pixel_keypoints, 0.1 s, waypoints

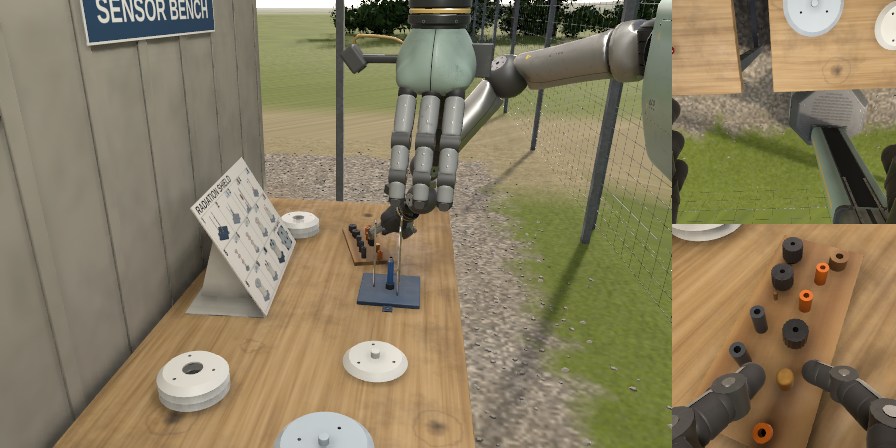R 124 26 1495, -36 38 85, 85 -23 47, 23, tips 0 -22 145, 23 102 129, 0 20 147, -23 103 129. L 101 -57 576, 0 93 38, 27 -37 89, 126, tips 0 76 145, 23 -74 147, 0 -74 147, -23 -74 147. Base. Camera 660, 0 -93 -38

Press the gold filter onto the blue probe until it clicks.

R564492502537518502547514501t500501499i500501500m500500500r500500500 L599247500598395499583451499 B500500500
